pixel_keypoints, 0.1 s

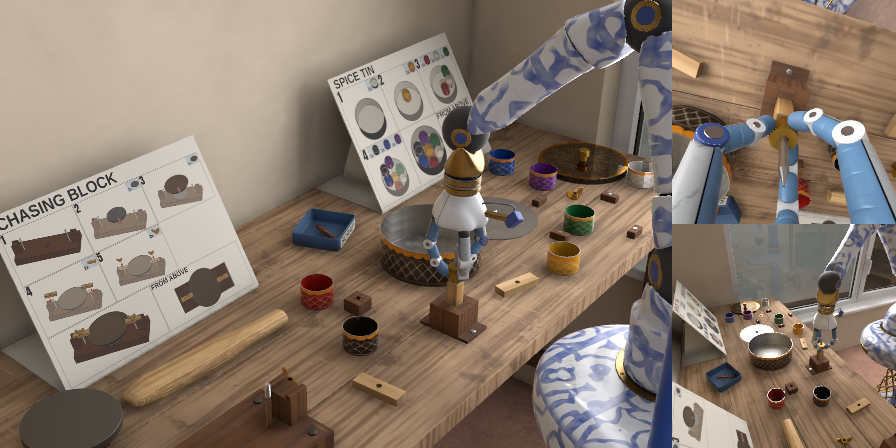R 201 75 1585, 0 88 48, -83 27 -48, 20, tips 0 -18 145, 17 3 145, -12 14 145. Base. Camera 941, -1 -88 -48

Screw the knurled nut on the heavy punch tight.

R623469500624562497612567503t500523487i468494481m520473480 B500500500
